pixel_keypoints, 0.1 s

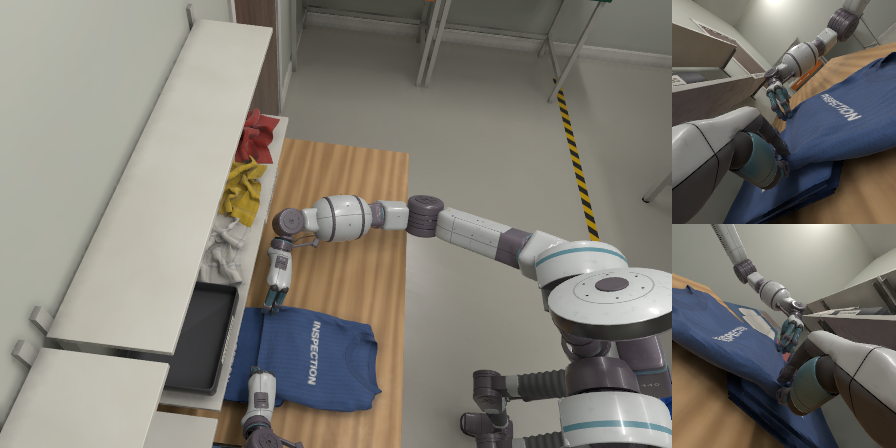R -189 243 1464, -32 86 40, 3 43 -90, 0, tips 21 50 152, 30 69 155, 6 66 152. L -205 432 1329, -28 18 94, -3 98 -20, 0, tips 21 -56 150, 30 -74 155, 6 -65 152. Base. Camera 2194, 7 -58 -81

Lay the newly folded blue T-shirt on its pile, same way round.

R444571503433619500432625500t503519493i499483493m500497498 L425754497419747499419736498t502500500i499510497m500498501 B500500500
